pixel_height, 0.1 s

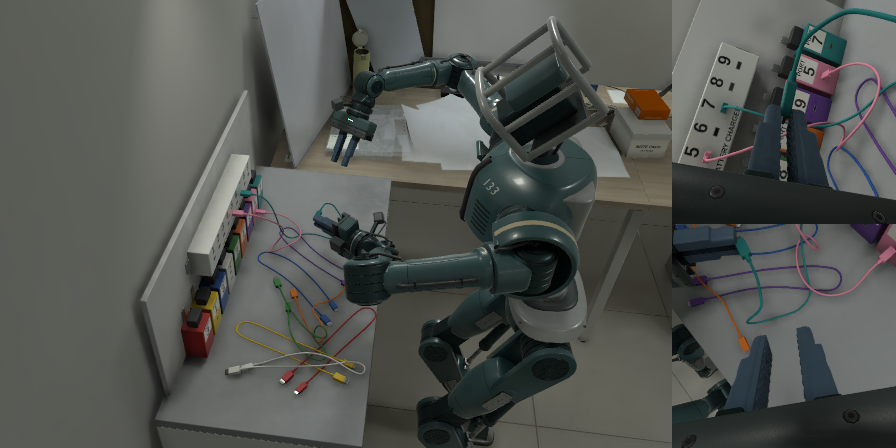R 28 959 1374, -34 82 -45, -79 1 61, 22. L -24 1040 1217, -73 7 68, 16 99 7, 7. Base. Camera 1175, 1 65 76, 100 -2 0

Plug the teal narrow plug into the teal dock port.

R330171204500484500500 L318214140496509513493
